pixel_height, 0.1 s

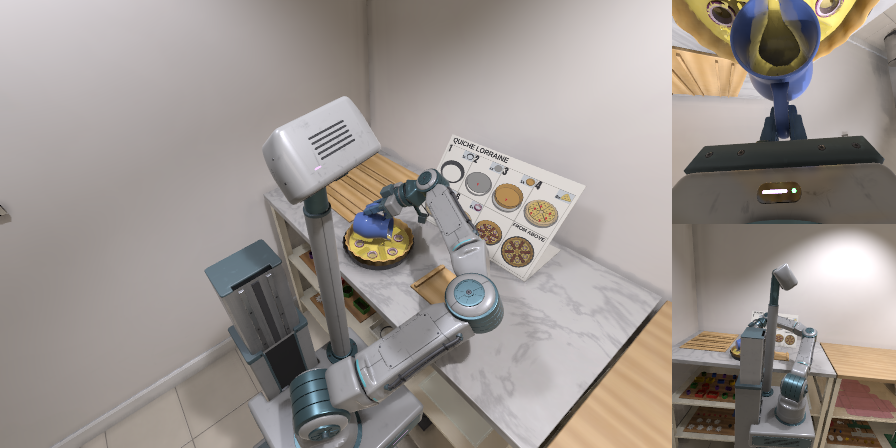R 38 669 829, -76 57 33, -40 0 -92, 13. Base. Camera 820, -7 65 75, 99 10 0

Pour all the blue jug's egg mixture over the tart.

R369208151500500501488 B500500500
